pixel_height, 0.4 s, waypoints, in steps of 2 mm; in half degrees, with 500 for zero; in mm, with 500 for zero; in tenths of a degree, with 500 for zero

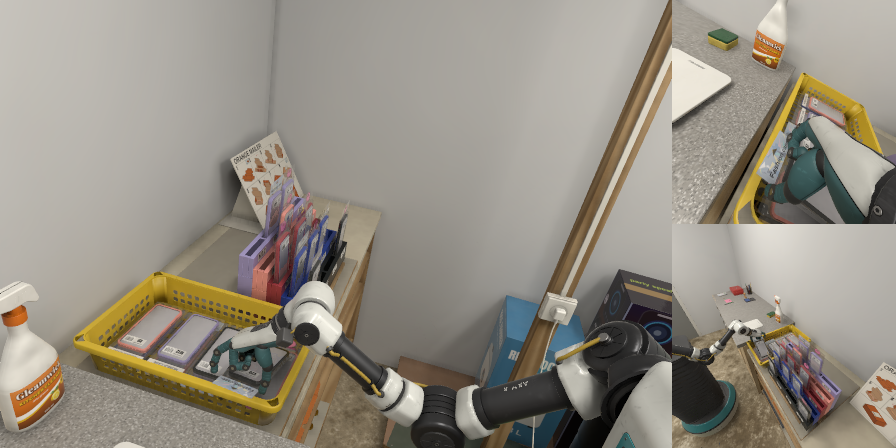R -91 703 654, -8 97 -21, -96 -2 26, 58, tips 15 5 125, 21 42 63, 4 115 124, -10 38 59, -21 38 54. Base. Camera 1650, 6 45 89, 99 -13 0

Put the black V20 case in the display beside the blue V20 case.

R241385471522499493501t500499500i500500500m500500500r500500500l501500500 B500500500
